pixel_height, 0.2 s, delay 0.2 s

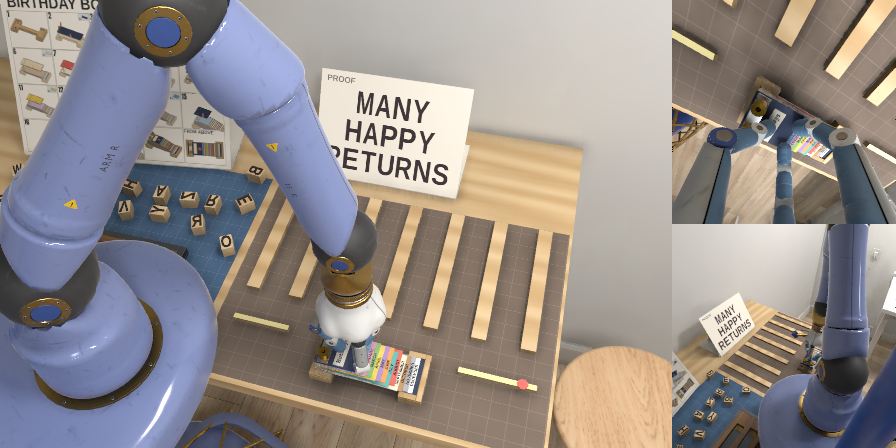R -34 840 443, -1 100 0, 96 1 -29, 23, tips 0 -20 147, 17 10 146, -17 10 146. Base. Camera 896, -6 78 62, 100 7 0

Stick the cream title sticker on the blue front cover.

R353343066500500500501t500499501i499500500m500500500 B500500500
